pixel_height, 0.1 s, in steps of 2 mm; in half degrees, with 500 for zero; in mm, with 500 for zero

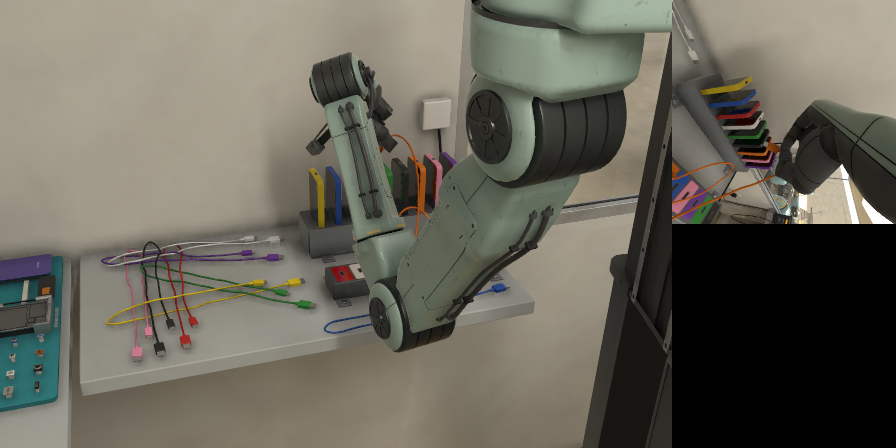R 86 515 1263, 61 73 30, -35 -9 93, 0, tips 21 49 129, 25 63 131, 8 54 75, -14 52 67. Camera 1612, 0 47 88, 100 1 0

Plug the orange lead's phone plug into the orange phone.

R412131553507500486500t507529478i507473477m500500500r500500500
